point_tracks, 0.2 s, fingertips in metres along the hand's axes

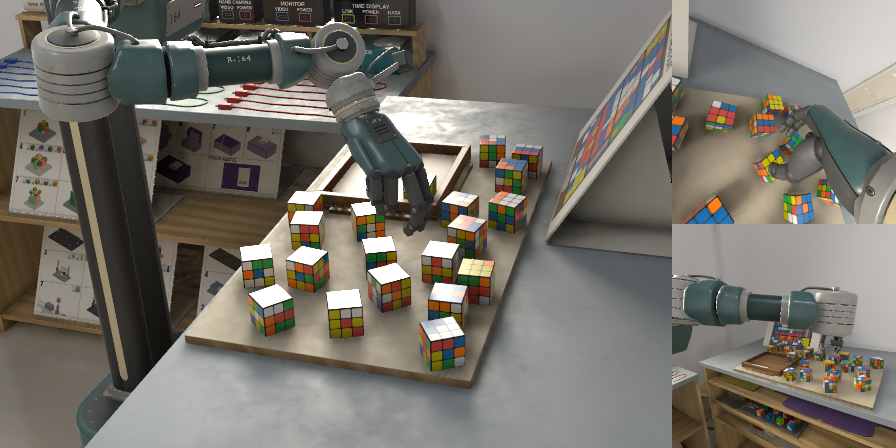R 81 -12 1235, 6 89 46, 59 34 -73, 51, tips 15 14 125, 24 80 125, 6 79 126, -10 40 66, -21 39 59. Base. Camera 657, -6 -89 -46
0: (394.3, 128.5, 1.179)
1: (379.9, 205.0, 1.260)
2: (414.3, 223.1, 1.209)
3 thumb: (0.015, 0.014, 0.125)
4 index: (0.024, 0.080, 0.125)
5 middle: (0.006, 0.079, 0.126)
6 ring: (-0.010, 0.040, 0.066)
7 little: (-0.021, 0.039, 0.059)
base: (0.000, 0.000, 0.000)

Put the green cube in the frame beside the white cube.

0: (386.9, 148.1, 1.140)
1: (375.7, 224.8, 1.223)
2: (403.7, 246.9, 1.166)
